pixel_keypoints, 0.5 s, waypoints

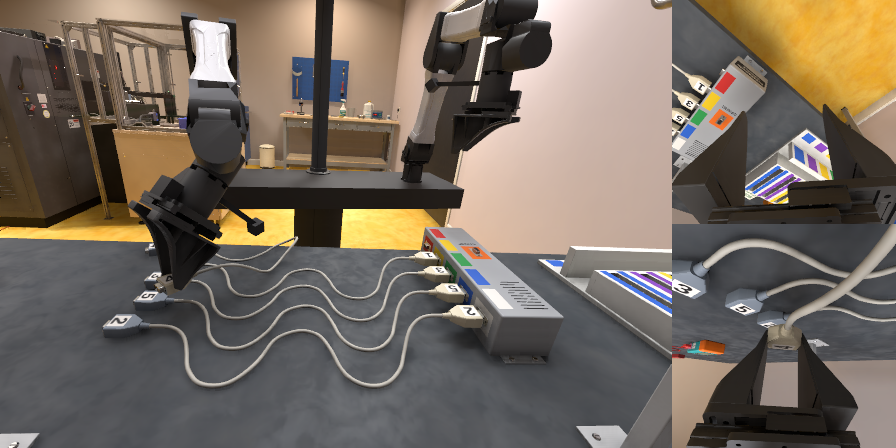R -228 76 431, -45 86 -24, 79 26 -56, 30. L 273 -169 662, -4 94 34, 62 -25 75, 75. Camera 300, 6 -93 -37

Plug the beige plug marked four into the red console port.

R403477518361585479385594519 L668300523655383529658390515
